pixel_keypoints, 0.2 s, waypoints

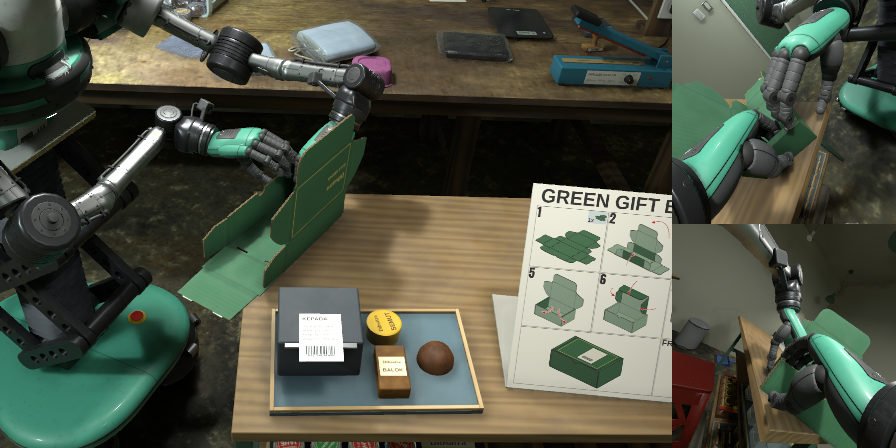R -108 -98 1313, 64 68 36, 73 -39 -56, 54, tips 15 14 124, 21 86 125, 4 79 125, -12 80 122, -28 82 109. L -44 -65 1311, -8 78 62, 65 -43 63, 5, tips 15 -39 123, 21 -59 125, 4 -57 125, -12 -55 121, -27 -56 109. Base. Camera 1639, 6 -77 -64

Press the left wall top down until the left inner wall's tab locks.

R402358500432438497453420505t500500500i498463492m500500500r500500500l500499500 L481368502480446500474452503t497492497i500507498m501504498r501501500l500500500 B500500500
